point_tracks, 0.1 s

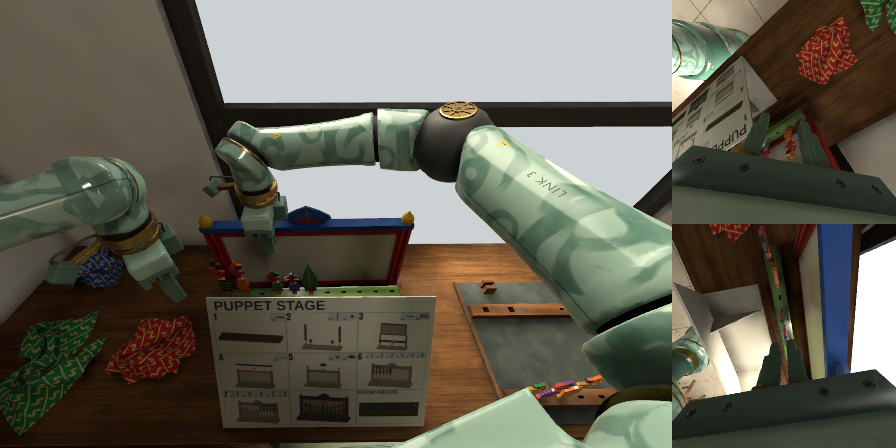R -137 41 542, -1 72 69, -7 -69 72, 10. L -288 108 460, 0 72 69, -65 -53 54, 40. Base. Camera 689, 0 -72 -69
0: (258.3, 197.2, 0.459)
1: (268.6, 248.3, 0.531)
2: (270.2, 237.6, 0.553)
10: (136.4, 238.2, 0.376)
11: (167.0, 273.5, 0.476)
12: (177.7, 295.8, 0.443)
base: (0.000, 0.000, 0.000)

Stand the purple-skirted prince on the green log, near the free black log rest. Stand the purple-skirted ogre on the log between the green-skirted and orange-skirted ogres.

0: (269.8, 173.4, 0.439)
1: (279.4, 230.0, 0.510)
2: (279.7, 219.8, 0.532)
10: (164.2, 237.0, 0.368)
11: (189.6, 273.3, 0.467)
12: (202.2, 296.0, 0.434)
